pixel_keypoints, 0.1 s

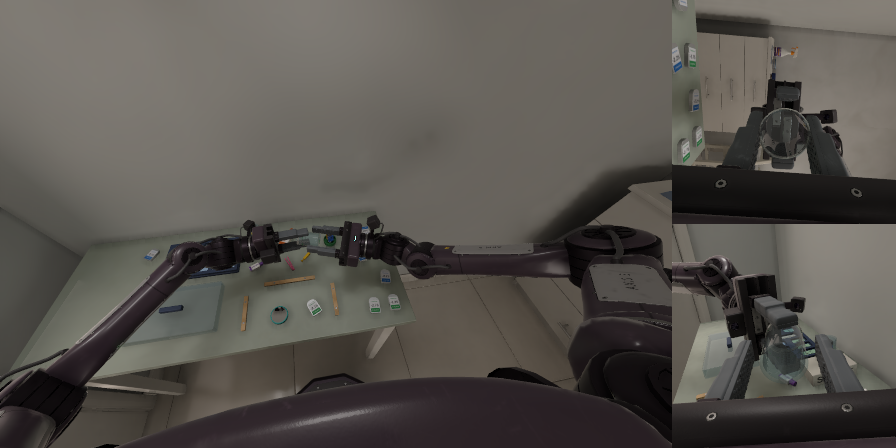R -57 39 589, -99 -12 8, 15 -76 64, 54. L -83 37 594, 97 -19 16, 0 -64 -77, 37. Base. Head -9 50. Camera 668, 0 -64 -77

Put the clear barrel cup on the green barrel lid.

R523529501476529523479514480 L422533500468515524468522477 B500500500
